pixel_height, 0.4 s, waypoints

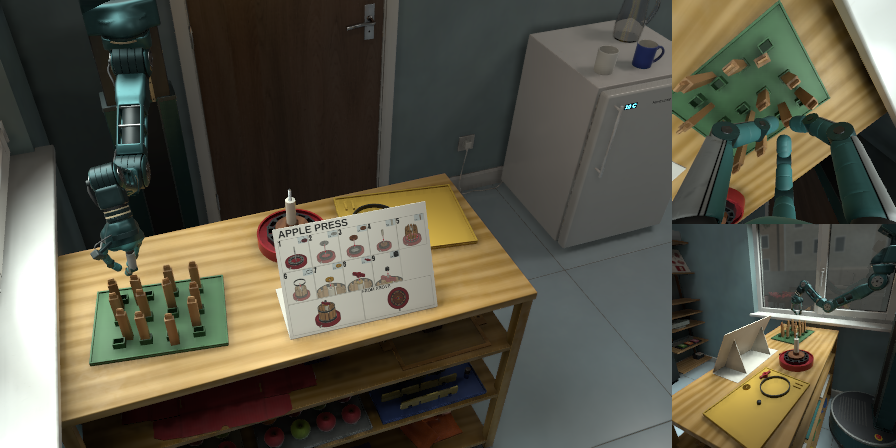R -533 1152 1171, -15 99 3, -58 -11 81, 16, tips 0 -16 151, 14 8 151, -14 8 151. Base. Camera 1344, 0 65 76, 100 1 0

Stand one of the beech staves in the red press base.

R131278165501491504497t500501500i499500500m501499500 B500500500
